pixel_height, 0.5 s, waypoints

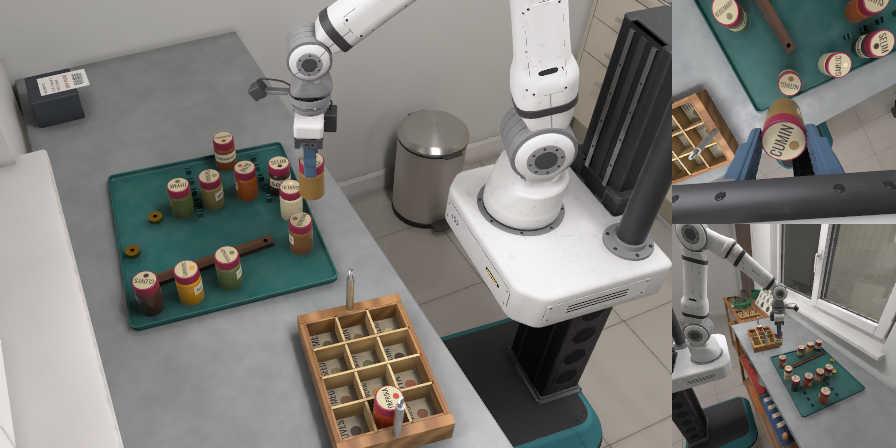R -40 822 963, -1 100 1, 3 -1 100, 44. Base. Camera 1071, 0 71 70, 100 0 0

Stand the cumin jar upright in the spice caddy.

R345219259499569500492 B500500500
